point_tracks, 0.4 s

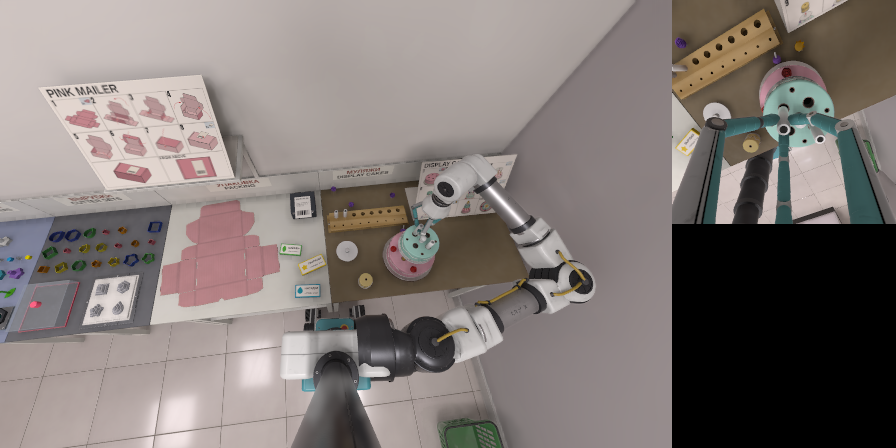R 310 12 905, 1 42 91, 64 69 -33, 12, tips 0 -13 199, 10 6 199, -11 6 199. Base. Camera 1113, -1 -42 -91
0: (430.6, 211.2, 0.796)
1: (416.1, 223.3, 0.910)
2: (422.7, 229.4, 0.900)
3: (0.000, -0.013, 0.199)
4: (0.010, 0.006, 0.199)
5: (-0.011, 0.006, 0.199)
base: (0.000, 0.000, 0.000)

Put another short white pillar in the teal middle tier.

0: (429.5, 211.5, 0.804)
1: (413.1, 221.8, 0.922)
2: (424.6, 232.2, 0.903)
3: (0.000, 0.014, 0.188)
4: (-0.026, -0.014, 0.179)
5: (0.026, -0.014, 0.179)
